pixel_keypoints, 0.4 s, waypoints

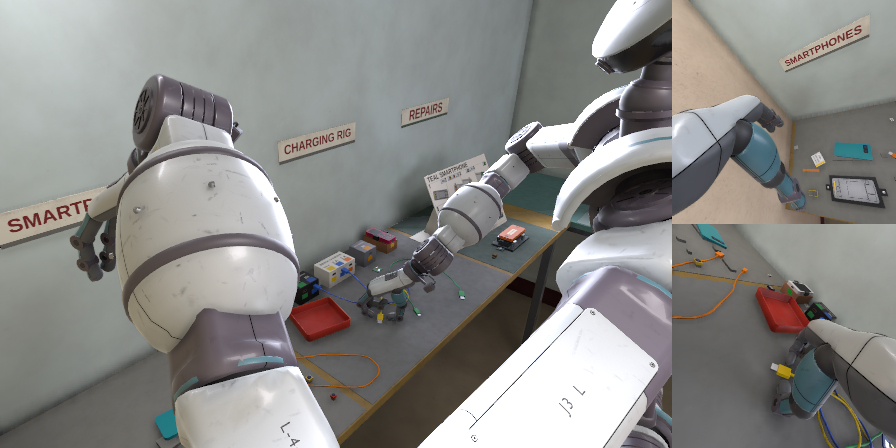R 130 275 1324, -7 89 45, -98 -16 15, 18, tips 24 32 132, 26 86 135, 9 54 93. L -268 66 631, 0 90 44, 95 13 -27, 119, tips 22 14 152, 30 -130 154, 6 -130 154. Base. Camera 825, 0 -90 -44

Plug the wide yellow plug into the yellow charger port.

R548589502547640502538638501t500504501i500495500m500500500 L291450500350581499269557501 B500500500
